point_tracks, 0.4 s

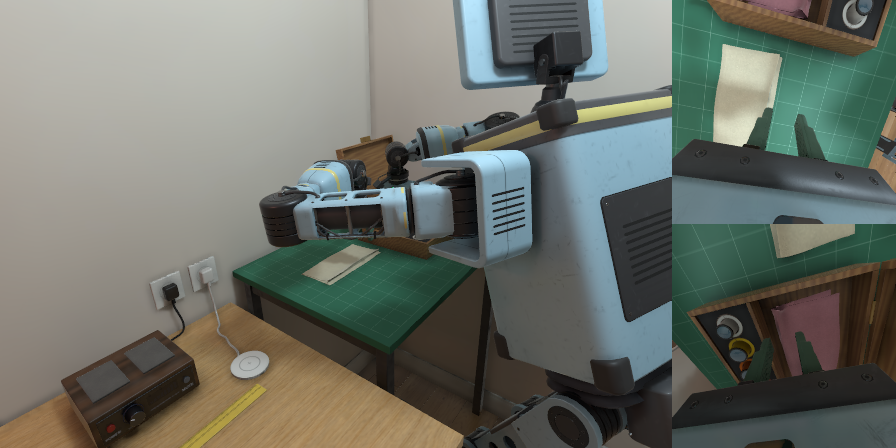R 214 -29 1267, 12 90 42, -75 -19 63, 32. L 86 31 1124, 24 80 55, 75 20 -63, 32. Base. Camera 1411, -6 -93 -37
0: (397.2, 180.4, 1.217)
1: (406.0, 215.9, 1.250)
2: (392.5, 213.1, 1.284)
10: (355.4, 199.5, 1.058)
11: (371.3, 235.3, 1.107)
12: (357.2, 231.5, 1.140)
base: (0.000, 0.000, 0.000)

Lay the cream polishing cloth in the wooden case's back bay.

0: (384.9, 193.6, 1.195)
1: (391.4, 231.9, 1.210)
2: (375.8, 228.0, 1.249)
10: (333.4, 217.4, 1.018)
11: (351.8, 254.6, 1.063)
12: (335.4, 249.4, 1.101)
